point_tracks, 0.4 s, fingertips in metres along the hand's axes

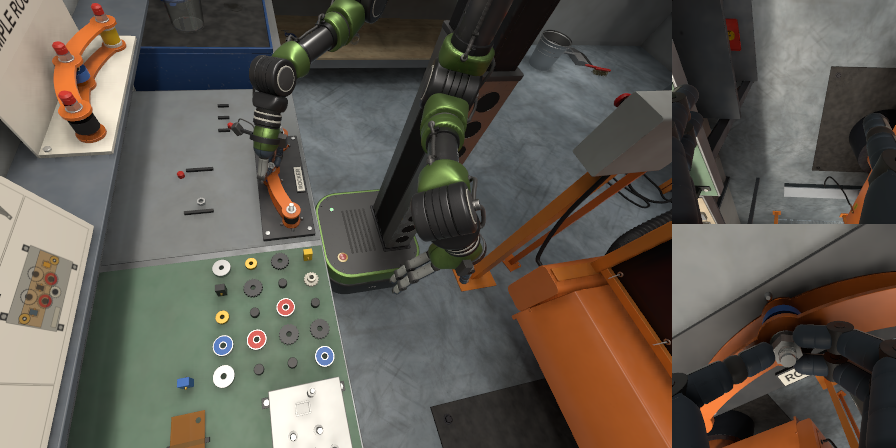R -168 -141 818, -10 48 87, 21 -85 49, 11, tips 0 -14 127, 12 15 130, -12 13 130. L 191 114 634, -13 59 79, 98 -3 19, 126, tips 0 75 145, 12 -74 147, -12 -74 147. Base. Camera 702, 12 -52 -84
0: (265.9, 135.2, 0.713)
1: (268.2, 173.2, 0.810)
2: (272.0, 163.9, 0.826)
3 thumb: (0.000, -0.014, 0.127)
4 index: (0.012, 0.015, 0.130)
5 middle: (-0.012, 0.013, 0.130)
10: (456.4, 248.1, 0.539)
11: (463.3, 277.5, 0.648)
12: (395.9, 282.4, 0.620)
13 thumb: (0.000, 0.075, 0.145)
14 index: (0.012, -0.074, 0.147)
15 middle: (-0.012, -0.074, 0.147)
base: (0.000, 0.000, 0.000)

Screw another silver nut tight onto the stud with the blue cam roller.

0: (266.2, 135.3, 0.714)
1: (267.8, 174.4, 0.809)
2: (272.5, 162.6, 0.828)
3 thumb: (0.000, -0.019, 0.127)
4 index: (0.012, 0.018, 0.129)
5 middle: (-0.012, 0.018, 0.130)
10: (456.3, 248.0, 0.539)
11: (463.2, 277.4, 0.648)
12: (395.9, 282.3, 0.620)
